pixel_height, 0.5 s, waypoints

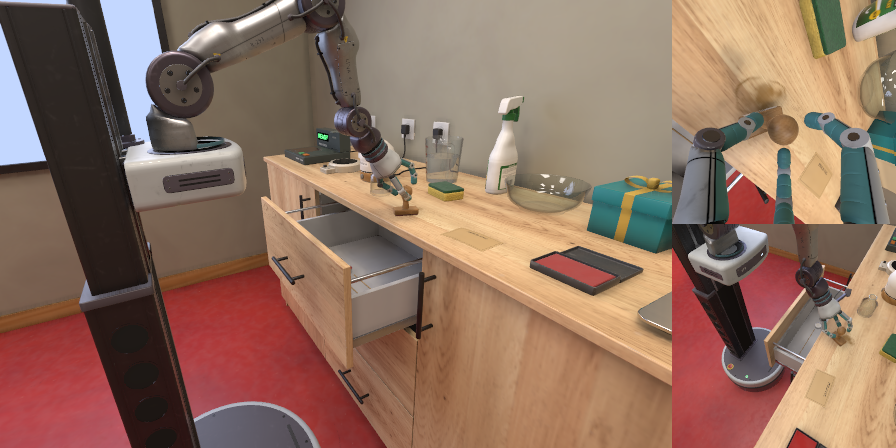R 164 252 866, 57 77 27, 73 -33 -59, 47, tips 0 -30 123, 26 15 123, -26 15 123. Camera 570, -1 36 93, 100 4 0

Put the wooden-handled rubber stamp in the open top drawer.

R406191310500500500494t500505499i496498500m504497500
